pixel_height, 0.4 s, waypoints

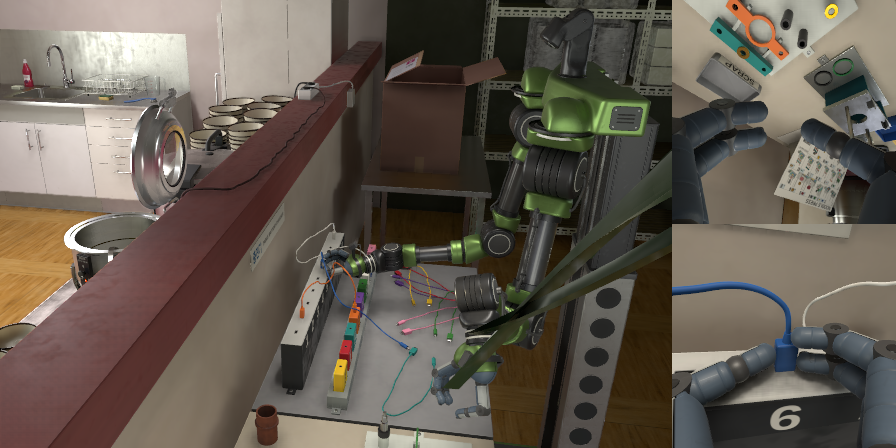R -40 923 1859, -94 5 33, 32 -17 93, 13, tips 0 -15 127, 12 14 130, -12 17 131. L 229 804 970, -39 91 -14, 52 9 -85, 25, tips 0 22 129, 12 -20 131, -12 -20 131. Base. Camera 1097, 0 39 92, 100 -1 0

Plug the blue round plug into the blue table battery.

R339247205525475458512t500493503i500506501m500505499 L450410293500500500499t500500501i500500500m500500500 B500500500
